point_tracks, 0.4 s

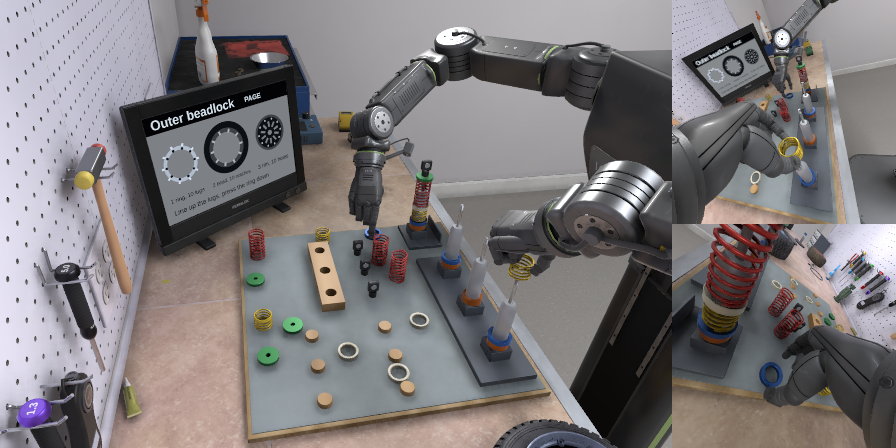R 75 1 995, 3 84 54, -16 54 -83, 32, tips 13 9 104, 12 70 106, 5 37 62, -8 34 55, -18 33 50. L 247 49 646, 23 65 72, 66 44 -61, 15, tips 13 -19 104, 13 -57 105, 5 -38 54, -9 -36 48, -18 -34 44. Base. Camera 601, 3 -82 -57
0: (372.3, 171.1, 0.929)
1: (373.0, 217.0, 1.016)
2: (370.7, 230.7, 0.973)
3: (0.013, 0.009, 0.104)
4: (0.012, 0.070, 0.106)
5: (0.005, 0.037, 0.062)
6: (-0.008, 0.034, 0.055)
7: (-0.018, 0.033, 0.050)
10: (525.8, 197.7, 0.559)
11: (532.7, 266.7, 0.635)
12: (509.1, 253.7, 0.657)
13: (0.013, -0.019, 0.104)
14: (0.013, -0.057, 0.105)
15: (0.005, -0.038, 0.054)
16: (-0.009, -0.036, 0.048)
17: (-0.018, -0.034, 0.044)
base: (0.000, 0.000, 0.000)

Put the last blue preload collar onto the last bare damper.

0: (372.4, 178.6, 0.938)
1: (372.9, 225.0, 1.020)
2: (371.1, 235.8, 0.987)
3: (0.013, 0.017, 0.104)
4: (0.013, 0.062, 0.106)
10: (514.4, 236.7, 0.588)
11: (517.5, 295.4, 0.668)
12: (504.5, 287.5, 0.681)
13: (0.014, -0.033, 0.101)
14: (0.015, -0.044, 0.101)
15: (0.005, -0.038, 0.053)
16: (-0.009, -0.037, 0.047)
17: (-0.018, -0.035, 0.043)
